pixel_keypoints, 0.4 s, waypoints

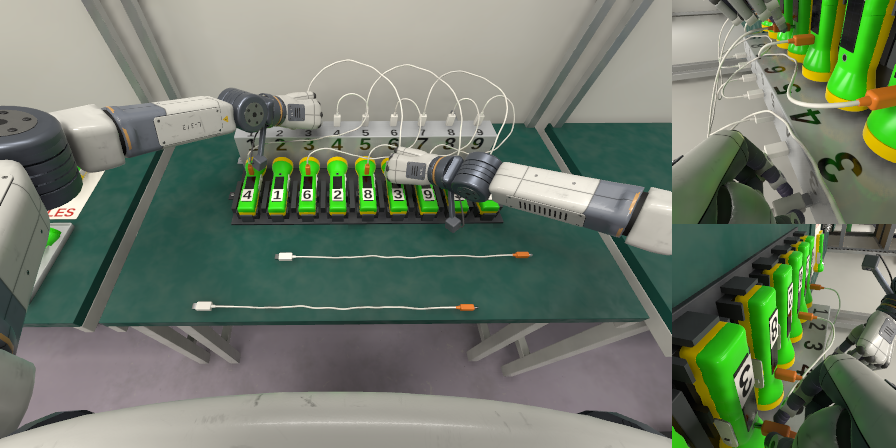R 147 -137 738, -3 -33 94, -100 -1 -3, 1, tips 16 35 124, 16 58 125, 6 45 63, -10 43 56, -22 42 51. L -70 -261 756, 0 -33 94, -100 -1 0, 4, tips 16 -34 124, 15 -61 125, 7 -45 63, -10 -43 56, -22 -41 51. Base. Head 0 55. Camera 606, 0 -57 -82

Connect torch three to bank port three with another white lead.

R572430505562416504557416505t501508498i501492497m500500501r500500500l500500500 L466346506468344506475345505t500488496i502512496m500500500r500501501l501500500 B500500500
